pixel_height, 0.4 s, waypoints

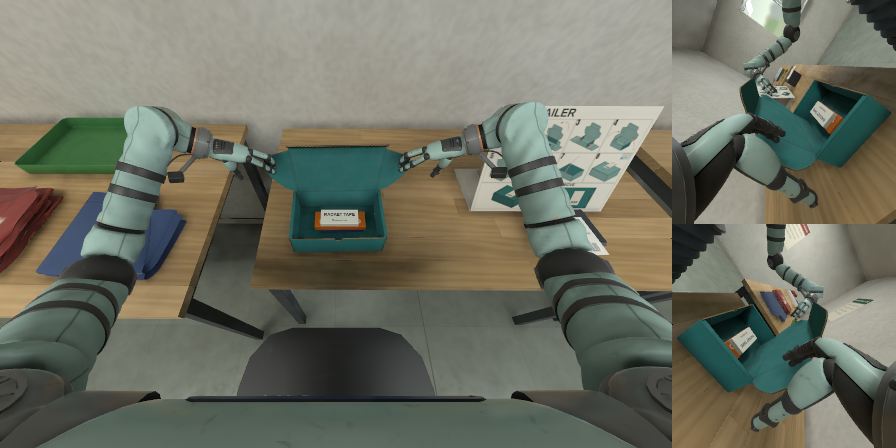R 208 407 415, -27 94 20, -96 -27 -2, 79, tips 12 -6 104, 18 85 105, 3 85 105. L -200 406 407, 25 94 22, -97 26 -2, 79, tips 13 7 104, 18 -85 106, 4 -85 105. Base. Head 0 52. Camera 595, 0 85 53, 100 0 0

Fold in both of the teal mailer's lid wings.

R413160195508465505499t500500500i500500500m500500500 L259162197508535495501t500500501i500500500m500500500 B500500500
